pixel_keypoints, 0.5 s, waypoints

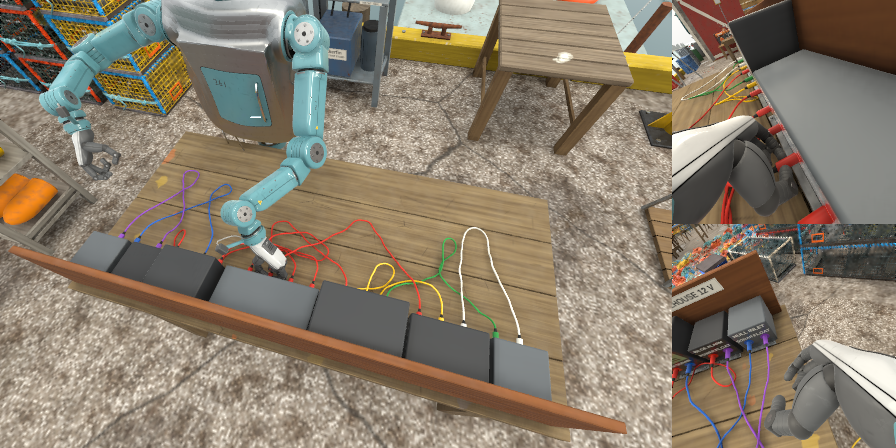R -678 -167 925, 81 46 36, -54 82 18, 15, tips 17 26 106, 17 68 107, 7 44 74. L -191 157 864, -21 73 65, -95 -31 3, 2, tips 16 -35 106, 18 -58 108, 7 -45 63. Base. Camera 1672, -3 -51 -86

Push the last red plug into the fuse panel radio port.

R238386500t500500500i500501500m500500500 L436533492428572494439577493t500510501i499488499m500502507
